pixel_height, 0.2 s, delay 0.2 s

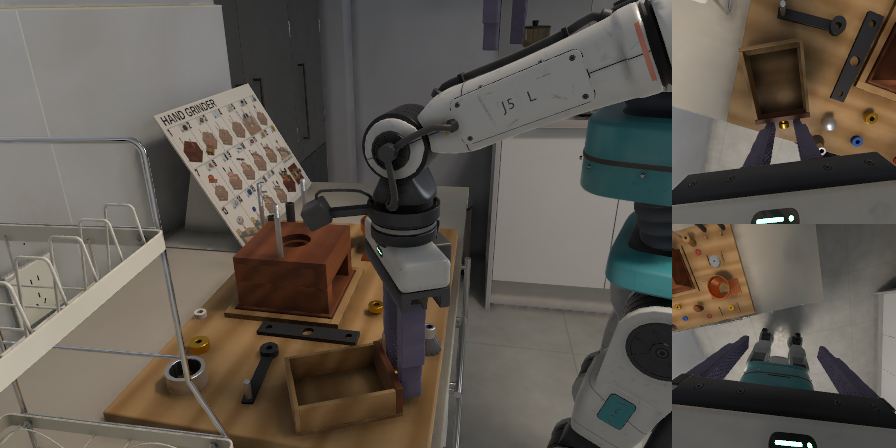R 302 68 1003, 0 100 0, 58 0 81, 128. L 55 374 471, 0 100 0, -20 0 98, 33. Base. Camera 415, -2 38 93, 100 5 0

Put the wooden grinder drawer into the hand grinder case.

R503039347 L399375038500500500500 B500500500
